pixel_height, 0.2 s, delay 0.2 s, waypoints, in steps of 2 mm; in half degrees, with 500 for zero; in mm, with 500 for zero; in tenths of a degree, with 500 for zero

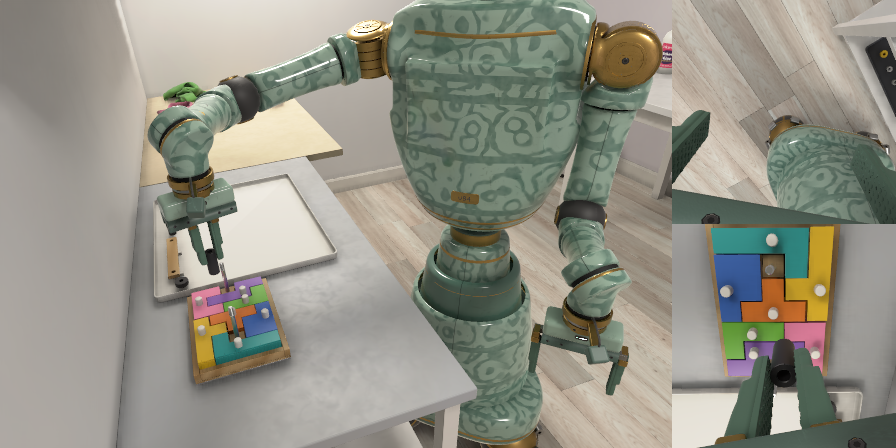R -246 438 672, 0 100 1, -86 0 -51, 18. L 357 664 573, 0 100 0, -89 0 45, 110. Base. Camera 1373, -4 51 86, 100 7 0

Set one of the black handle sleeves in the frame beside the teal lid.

R222279460500501501482 L570374355 B500500500
